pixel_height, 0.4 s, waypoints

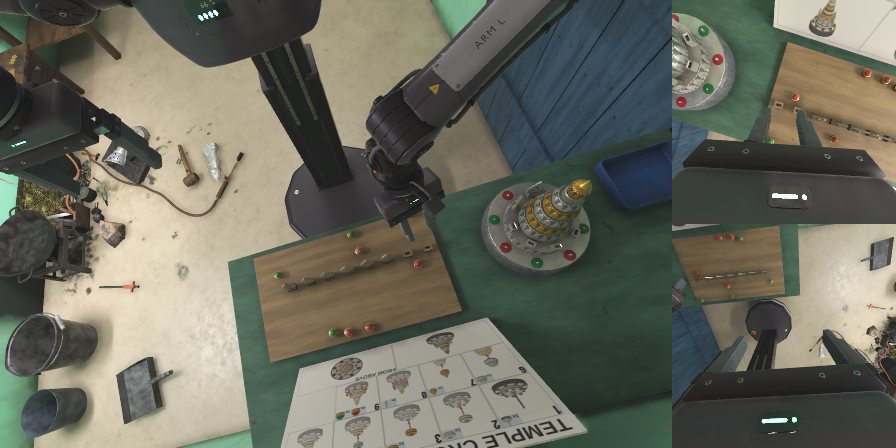R -358 322 198, 0 100 0, -97 0 -24, 110. L 44 646 198, 21 91 -35, -89 3 -46, 36. Base. Camera 778, -18 93 32, 98 19 0

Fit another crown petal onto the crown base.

R108173456 L387251085498523503500 B500500500
